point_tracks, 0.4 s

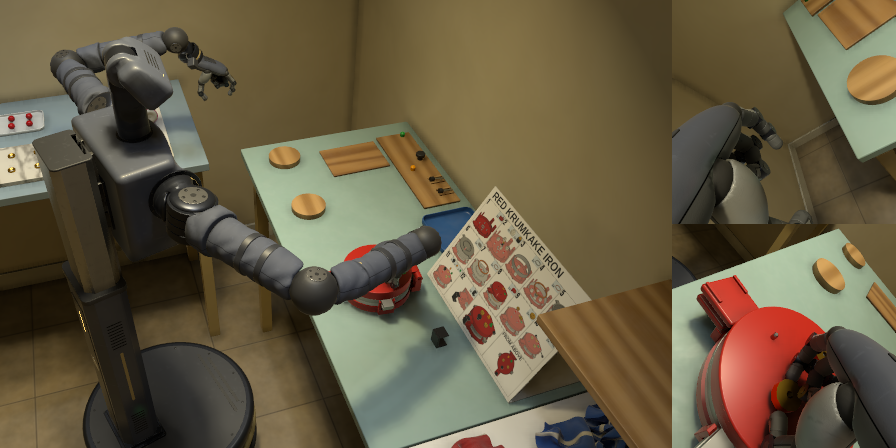R 115 134 1703, -4 75 66, -59 -55 59, 17, tips 17 24 107, 17 69 108, 7 44 74, -10 40 66, -21 39 59. L -363 -395 2117, -4 75 66, -91 25 -34, 42, tips 15 -7 118, 15 -86 120, 7 -43 74, -10 -40 66, -21 -39 59. Base. Camera 1295, 4 -75 -66
0: (385.7, 241.9, 1.623)
1: (386.3, 281.9, 1.692)
2: (376.8, 272.9, 1.714)
3: (0.017, 0.024, 0.107)
4: (0.017, 0.069, 0.108)
5: (0.007, 0.044, 0.074)
6: (-0.010, 0.040, 0.066)
7: (-0.021, 0.039, 0.059)
10: (213.6, 59.1, 2.038)
11: (207.0, 96.5, 2.107)
12: (226.5, 92.6, 2.128)
13: (0.015, -0.007, 0.118)
14: (0.015, -0.086, 0.120)
15: (0.007, -0.043, 0.074)
16: (-0.010, -0.040, 0.066)
17: (-0.021, -0.039, 0.059)
base: (0.000, 0.000, 0.000)

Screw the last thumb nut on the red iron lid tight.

0: (384.7, 241.5, 1.624)
1: (388.0, 277.7, 1.702)
2: (373.1, 276.4, 1.704)
4: (0.017, 0.069, 0.107)
5: (0.007, 0.044, 0.073)
6: (-0.010, 0.040, 0.065)
10: (213.6, 59.1, 2.038)
11: (206.9, 96.5, 2.107)
12: (226.5, 92.6, 2.128)
16: (-0.010, -0.040, 0.065)
